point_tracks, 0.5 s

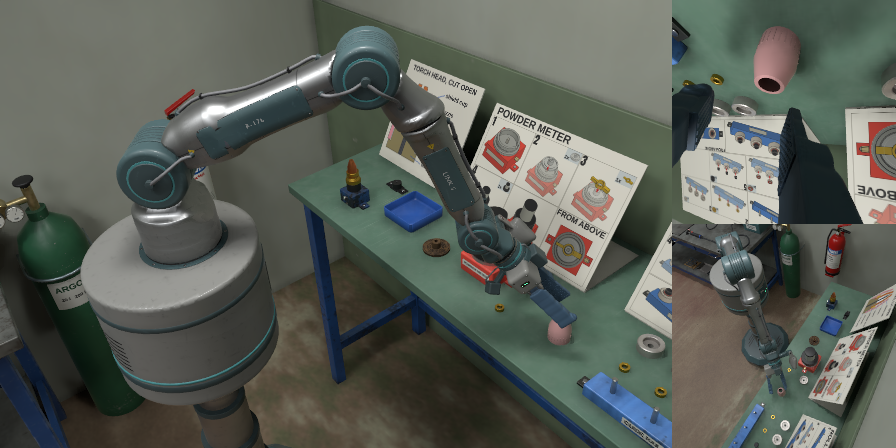R 449 145 1274, 76 55 35, 6 -60 80, 61. Camera 1006, -11 -80 -59
0: (520.4, 263.7, 1.232)
1: (564.1, 309.8, 1.242)
2: (555.3, 281.9, 1.307)

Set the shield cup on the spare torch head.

0: (522.3, 269.1, 1.243)
1: (565.7, 314.6, 1.253)
2: (556.8, 286.8, 1.318)
